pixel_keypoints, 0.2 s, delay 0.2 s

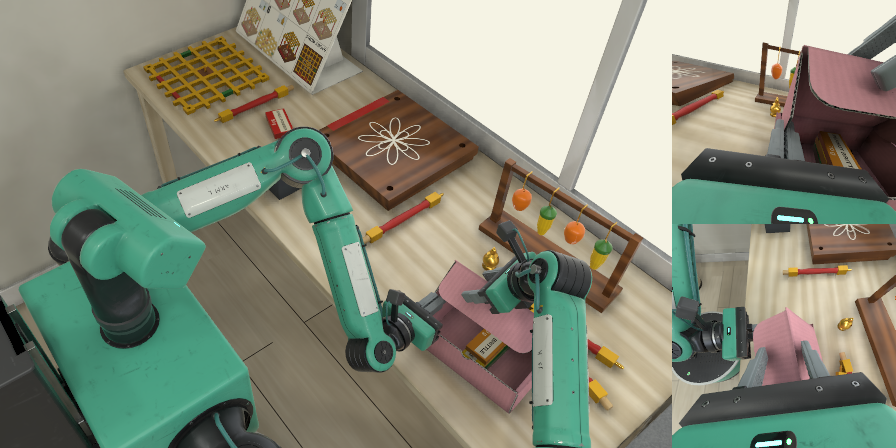R 261 113 1174, -38 15 91, 72 -57 40, 50. L 211 142 1279, 71 -43 55, 69 53 -48, 3. Base. Camera 1894, 0 -67 -75

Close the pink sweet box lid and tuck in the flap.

R684589511633609514652582507 L565653500608609500601602498 B500500500
